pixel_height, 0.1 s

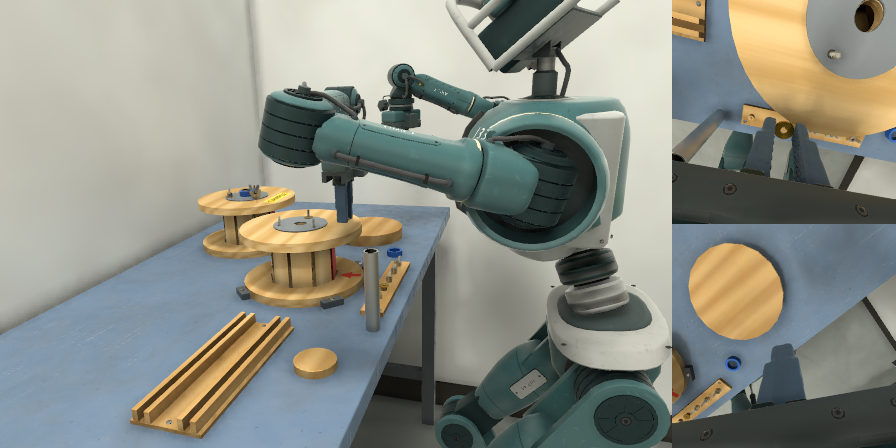R 170 205 1354, 0 100 0, 73 0 68, 0. L 5 250 929, 0 100 0, 32 0 95, 19. Base. Camera 424, -1 28 96, 100 5 0

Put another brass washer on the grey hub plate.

R400155218 L320204189500500500481
